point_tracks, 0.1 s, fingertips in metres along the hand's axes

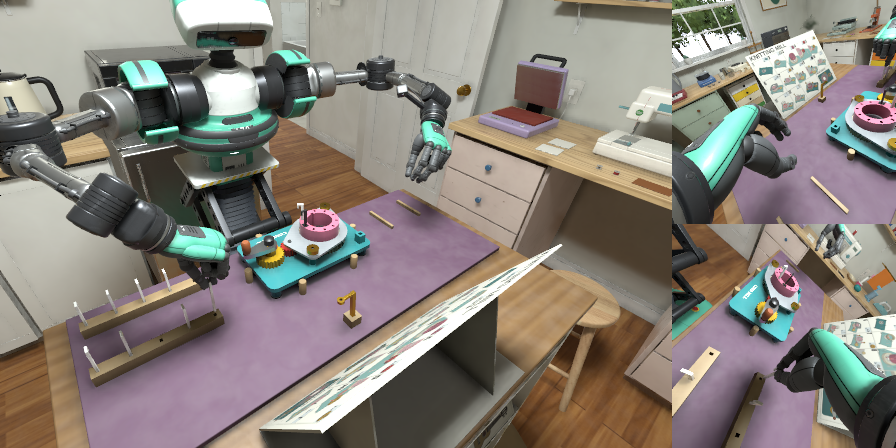R -220 97 606, -4 82 57, 81 -31 50, 0, tips 15 38 125, 16 53 126, 6 44 66, -10 41 58, -21 40 53. L 189 -122 855, -41 88 25, -22 -36 90, 31, tips 15 -24 124, 23 -69 125, 6 -70 125, -10 -40 66, -22 -39 60. Base. Camera 558, 4 -82 -57
0: (195.4, 222.2, 0.538)
1: (202.6, 281.3, 0.601)
2: (214.1, 276.9, 0.611)
3 thumb: (0.015, 0.038, 0.125)
4 index: (0.016, 0.053, 0.126)
5 middle: (0.006, 0.044, 0.066)
6 ring: (-0.010, 0.041, 0.058)
7 little: (-0.021, 0.040, 0.053)
10: (435.7, 126.7, 0.825)
11: (408.0, 170.8, 0.878)
12: (416.7, 175.6, 0.832)
13 thumb: (0.015, -0.024, 0.124)
14 index: (0.023, -0.069, 0.125)
15 middle: (0.006, -0.070, 0.125)
16 ring: (-0.010, -0.040, 0.066)
17 little: (-0.022, -0.039, 0.060)
base: (0.000, 0.000, 0.000)

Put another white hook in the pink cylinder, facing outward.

0: (209.5, 209.4, 0.546)
1: (215.3, 268.2, 0.611)
2: (227.0, 265.7, 0.617)
3 thumb: (0.017, 0.048, 0.122)
4 index: (0.018, 0.043, 0.122)
5 middle: (0.006, 0.044, 0.065)
7 little: (-0.021, 0.041, 0.052)
17 little: (-0.021, -0.039, 0.060)
